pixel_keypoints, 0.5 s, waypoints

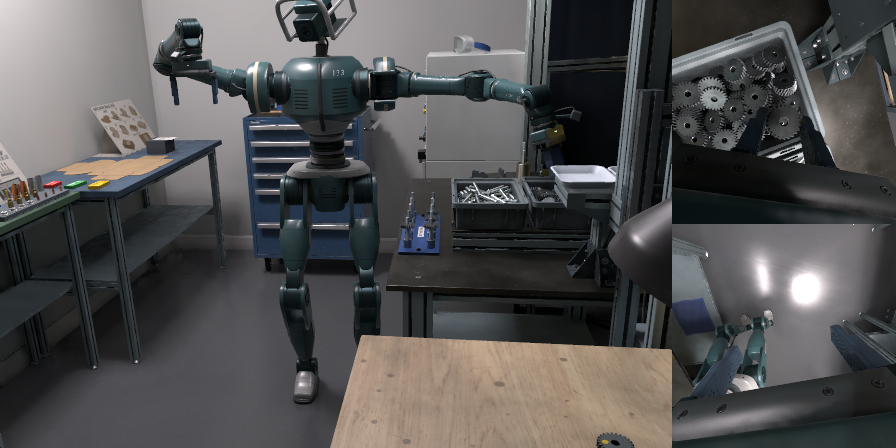R -430 -379 1851, 4 95 30, -100 2 7, 110. L 608 -145 1657, 29 95 7, -67 25 -69, 41. Base. Camera 1410, -4 -95 -30

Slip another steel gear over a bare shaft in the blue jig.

R356255500 L670356509668422525685417502 B500500500
